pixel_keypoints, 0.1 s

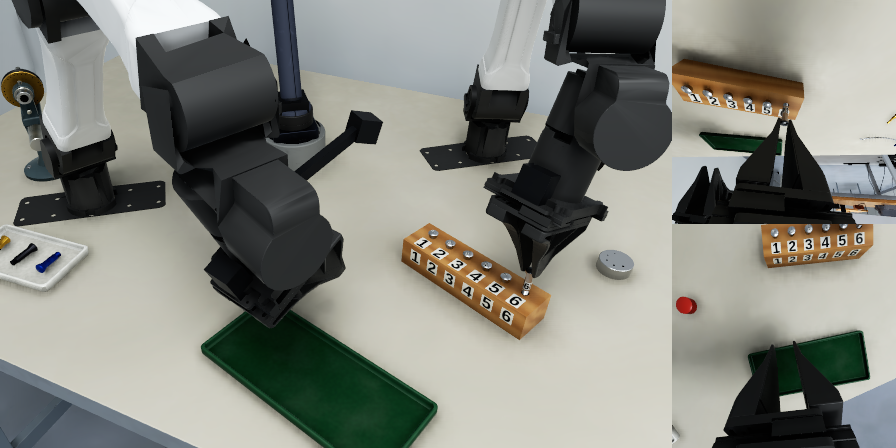R -8 37 569, 29 56 78, 75 38 -55, 24. L 207 42 603, -26 88 40, 66 47 -59, 11. Camera 477, 1 -79 -61

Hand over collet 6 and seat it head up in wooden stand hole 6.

R448443500477542498506567502 L744407506703571510686556500
